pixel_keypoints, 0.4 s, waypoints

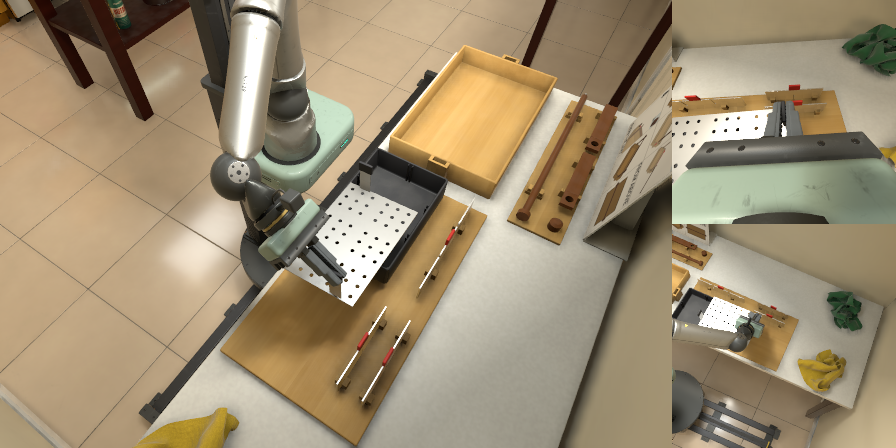R -1 84 748, 68 70 20, -55 67 -50, 6. Base. Camera 851, 0 -56 -83

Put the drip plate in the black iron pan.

R447498499502568498495581502 B499592499
